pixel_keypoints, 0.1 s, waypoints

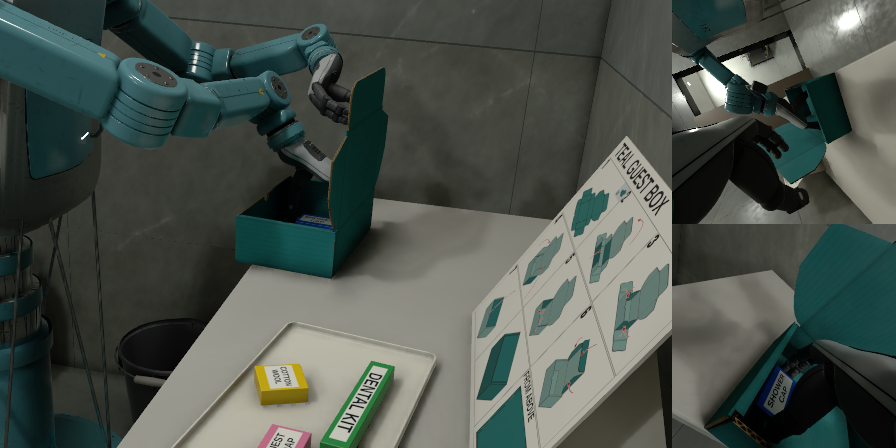R -30 -7 1297, -9 94 34, 95 18 -24, 76, tips 15 1 125, 21 92 126, 4 92 126. L 36 -196 1367, 71 59 -38, 60 -23 77, 58, tips 15 -10 124, 21 -83 125, 4 -83 125. Camera 456, 7 -94 -34

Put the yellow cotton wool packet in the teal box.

R488357488454455489510471488t500500500i500500500m500501500 L472282500t500500500i500500500m500500500
